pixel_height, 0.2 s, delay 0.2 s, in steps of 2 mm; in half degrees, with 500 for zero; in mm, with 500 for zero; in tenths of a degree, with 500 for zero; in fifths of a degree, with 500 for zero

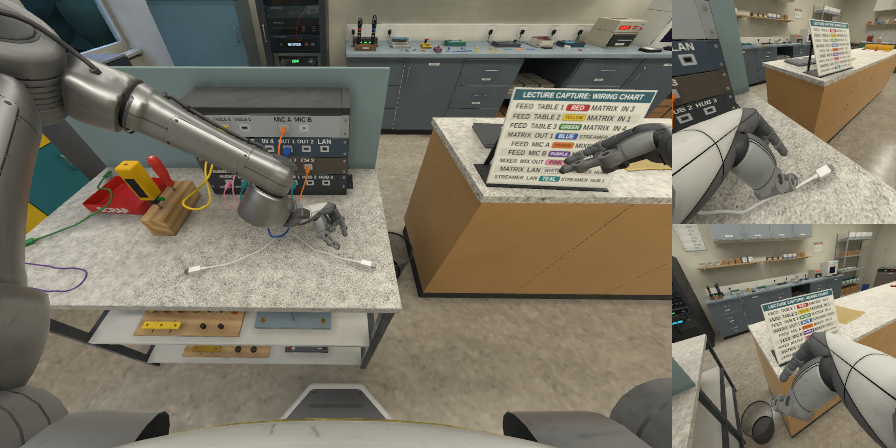R 465 248 384, -45 77 45, 71 0 71, 11, tips 15 31 134, 17 70 135, 7 47 80, -11 43 71. L 11 473 373, 51 83 -25, -43 -1 -90, 17, tips 15 -27 134, 16 -74 136, 7 -47 80, -11 -44 71. Base. Head 0 48. Camera 1410, 0 74 67, 100 0 0

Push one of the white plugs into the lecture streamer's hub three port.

R572162581500500500501t500500500i500500500m500500500r500500500 L342241463499503499499t500500501i500499500m500499500r500500500 B500500500 E500499
